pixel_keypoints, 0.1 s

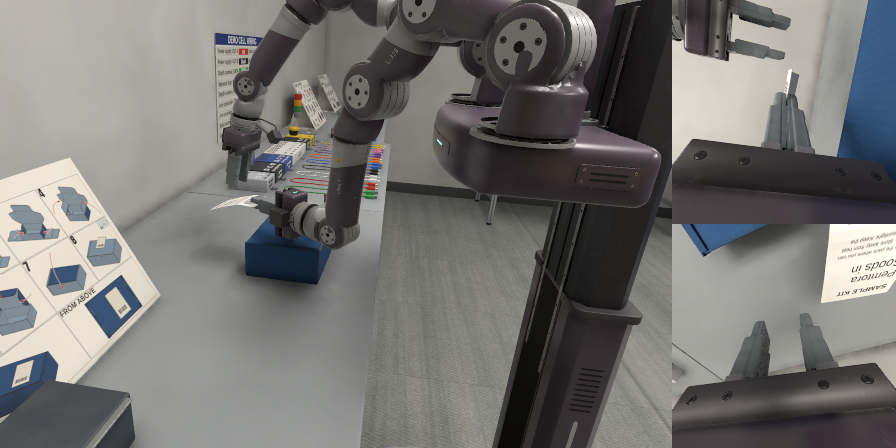R -240 -112 1110, -22 89 40, -31 32 -89, 36. L -170 -48 1009, -79 -27 55, -6 93 36, 0. Base. Camera 478, 6 -93 -36

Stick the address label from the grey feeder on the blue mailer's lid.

R409357500407425500396433500 L464487500423470499423462501 B477478513
